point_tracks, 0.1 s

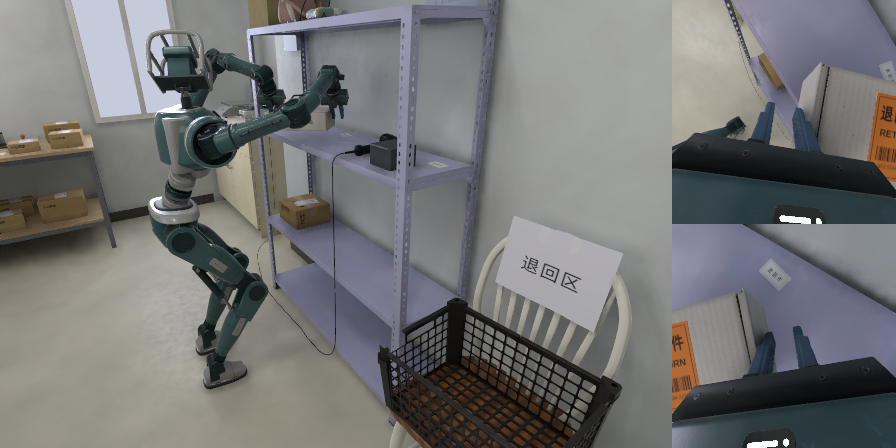R 8 -465 1758, 16 56 81, 97 6 -23, 27. L -260 -482 1812, 14 55 82, 98 7 -21, 26. Base. Camera 1406, -3 -92 -40
0: (332.3, 91.5, 1.661)
1: (331.6, 114.5, 1.763)
2: (342.2, 114.4, 1.753)
10: (268.8, 91.7, 1.713)
11: (281.1, 113.8, 1.807)
12: (271.2, 113.7, 1.817)
base: (0.000, 0.000, 0.000)

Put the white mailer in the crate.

0: (331.2, 89.6, 1.669)
1: (327.5, 112.8, 1.770)
2: (339.1, 112.5, 1.766)
10: (267.0, 91.1, 1.683)
11: (278.3, 113.6, 1.781)
12: (267.0, 113.8, 1.785)
